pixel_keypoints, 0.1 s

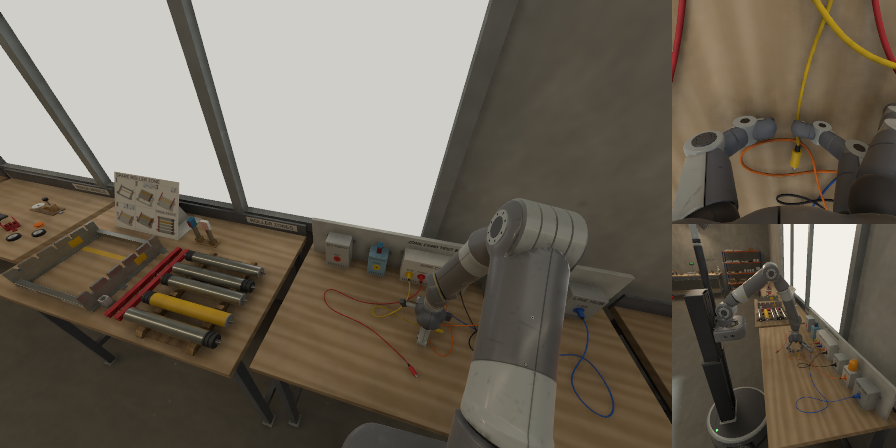R 318 394 925, 1 75 66, 39 -61 69, 17, tips 0 -21 158, 30 125 157, 0 19 160, -30 125 157. Base. Camera 899, 0 -77 -64

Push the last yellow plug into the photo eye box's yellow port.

R586630506577663501580646509t500500501m500500501r500500500
